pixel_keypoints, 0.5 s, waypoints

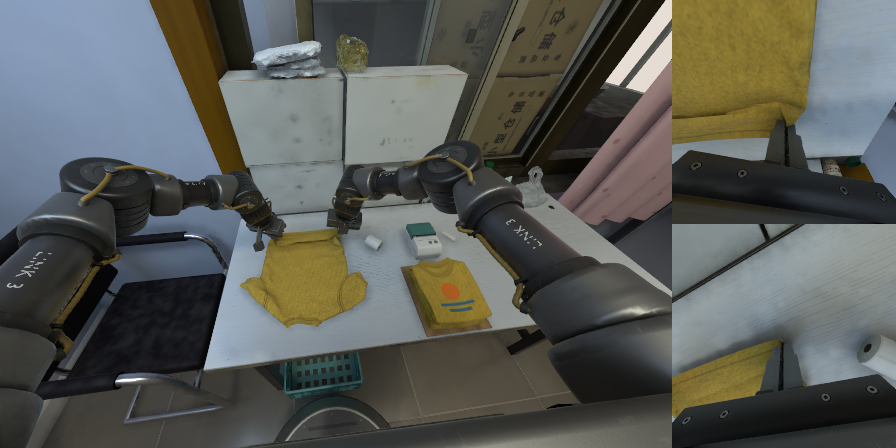R 18 26 824, -10 43 90, 99 11 5, 2. L -221 45 807, 2 42 91, -97 -20 12, 2. Base. Camera 651, 0 -70 -71

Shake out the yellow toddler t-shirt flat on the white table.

R508492532502513528505514528 L430501532438520527441521528 B500500500
